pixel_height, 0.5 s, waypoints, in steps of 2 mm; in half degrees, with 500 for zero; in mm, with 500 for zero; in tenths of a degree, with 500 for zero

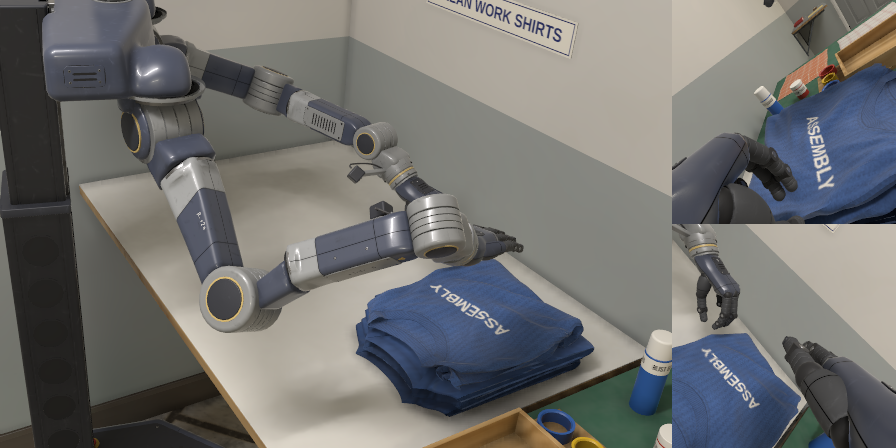R 237 645 1034, 14 97 22, 54 -26 80, 30, tips 55 104 74, 27 144 97, 4 154 102, -18 145 97, -39 123 85. L 234 760 1332, 22 95 -20, -71 30 63, 21, tips 15 -29 125, 24 -65 125, 6 -65 126, -10 -40 66, -21 -39 59. Base. Camera 1692, 3 47 88, 100 -7 0

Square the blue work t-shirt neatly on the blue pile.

R462282524500500500499t499500500i500500500m500499500r500500500l500500500 L412223501501455504499t500500500i500500500m500499500r500500499l500500500
